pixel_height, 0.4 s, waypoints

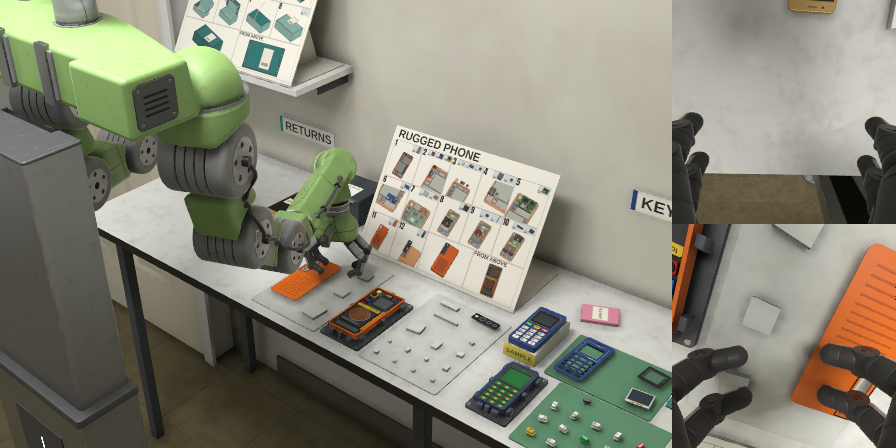R -29 1044 1585, 1 100 0, -96 0 27, 52, tips 18 -34 133, 18 34 133, -18 34 134, -18 -34 133. L -316 913 1819, 0 100 0, 75 0 -66, 126, tips 18 74 147, 18 -74 147, -18 -74 147, -18 74 147. Base. Camera 1077, -2 50 86, 100 3 0

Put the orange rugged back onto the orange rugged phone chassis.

R322263025500546501501t500500500i500500500m500500500r500499500 L214172163 B500500500
